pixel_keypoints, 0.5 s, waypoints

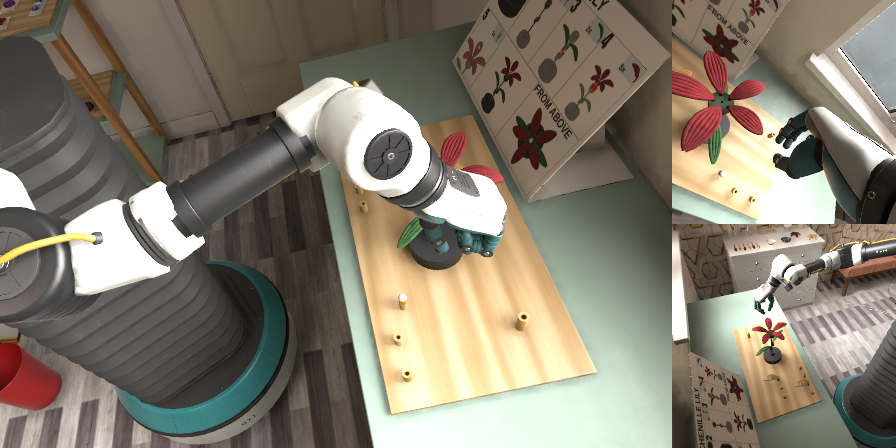R 142 22 574, 7 64 77, 98 -18 5, 14, tips 15 33 124, 24 62 125, 6 62 125, -10 40 65, -21 39 59. Base. Camera 712, -16 -57 -80

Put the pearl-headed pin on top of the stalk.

R564524717555586701581597680t500498501i500501500m500501501r500500501l500500500
